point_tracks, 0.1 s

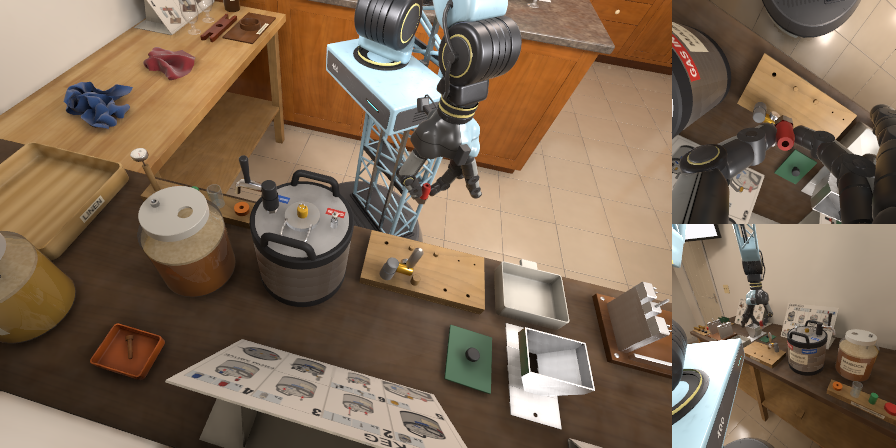R 183 -73 701, -6 62 78, 96 -17 21, 14, tips 0 -19 175, 30 99 175, 0 18 177, -30 103 174. Base. Camera 763, 7 -61 -79
0: (442.8, 140.1, 0.607)
1: (417.0, 188.6, 0.698)
2: (432.0, 186.2, 0.705)
3: (0.000, -0.019, 0.175)
4: (0.030, 0.099, 0.175)
5: (0.000, 0.018, 0.177)
6: (-0.030, 0.103, 0.174)
base: (0.000, 0.000, 0.000)

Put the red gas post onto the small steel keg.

0: (434.3, 126.8, 0.573)
1: (411.6, 179.3, 0.665)
2: (420.2, 176.7, 0.671)
3: (0.000, -0.003, 0.169)
5: (0.000, -0.007, 0.166)
6: (-0.030, 0.109, 0.170)
